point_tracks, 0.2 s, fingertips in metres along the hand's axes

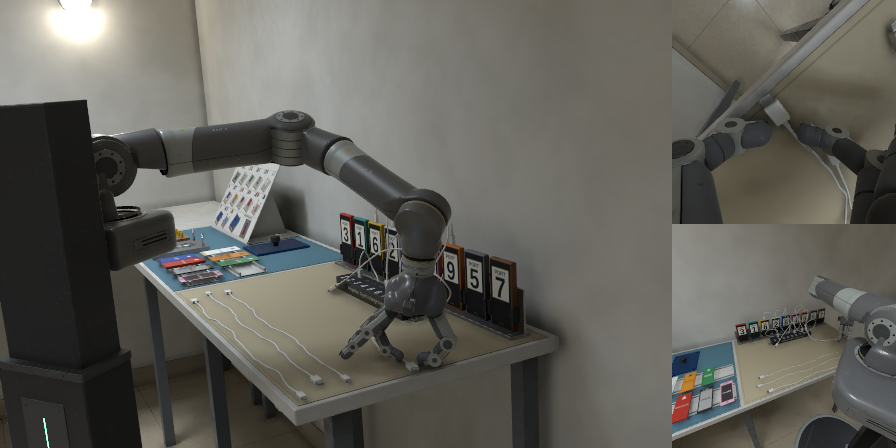R 139 258 1371, -6 97 24, -95 -13 28, 24, tips 0 -24 158, 30 118 163, 0 23 160, -30 119 162. Base. Camera 537, -7 -98 -19
0: (414.5, 299.8, 1.342)
1: (420.5, 362.2, 1.365)
2: (397.7, 358.0, 1.377)
3 thumb: (0.000, -0.024, 0.158)
4 index: (0.030, 0.118, 0.163)
5 middle: (0.000, 0.023, 0.160)
6 ring: (-0.030, 0.119, 0.162)
base: (0.000, 0.000, 0.000)

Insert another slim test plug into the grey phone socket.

0: (414.5, 298.1, 1.342)
1: (420.7, 360.6, 1.364)
2: (397.5, 356.3, 1.377)
4 index: (0.030, 0.124, 0.158)
6 ring: (-0.030, 0.124, 0.158)
